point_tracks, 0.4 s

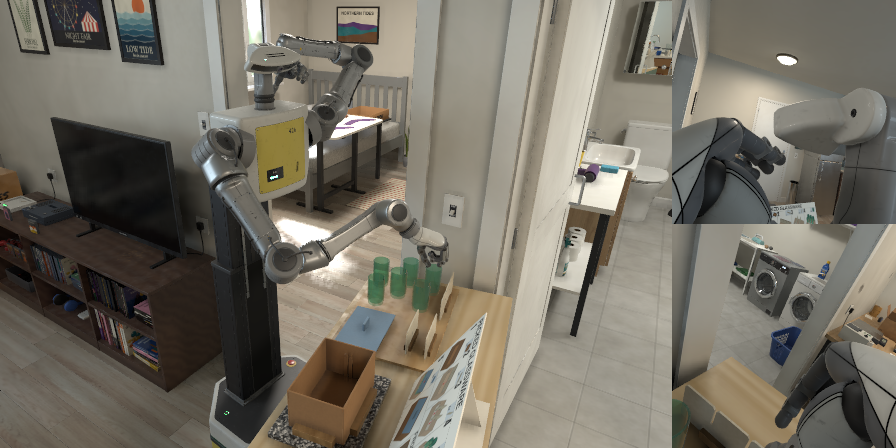R 300 120 1455, 15 81 57, 98 -2 -22, 7, tips 16 34 134, 17 67 136, 7 47 81, -11 43 71. L -172 -464 1563, -22 79 -57, -75 24 61, 104, tips 9 10 133, 25 -112 135, 6 -113 135, -11 -113 131. Camera 904, 0 -91 -41
0: (431.8, 231.0, 1.386)
1: (428.5, 262.2, 1.458)
2: (437.3, 262.1, 1.452)
3: (0.016, 0.034, 0.134)
4: (0.017, 0.067, 0.136)
5: (0.007, 0.047, 0.081)
6: (-0.011, 0.043, 0.071)
10: (292.5, 60.4, 1.631)
11: (270.2, 89.8, 1.601)
12: (296.0, 74.1, 1.525)
13: (0.009, 0.010, 0.133)
14: (0.025, -0.112, 0.135)
15: (0.006, -0.113, 0.135)
16: (-0.011, -0.113, 0.131)

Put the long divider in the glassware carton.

0: (443.1, 244.6, 1.448)
1: (442.4, 274.4, 1.516)
2: (450.8, 275.0, 1.505)
4: (0.016, 0.066, 0.135)
5: (0.007, 0.047, 0.080)
10: (292.6, 60.4, 1.630)
11: (270.3, 89.8, 1.600)
12: (296.1, 74.1, 1.524)
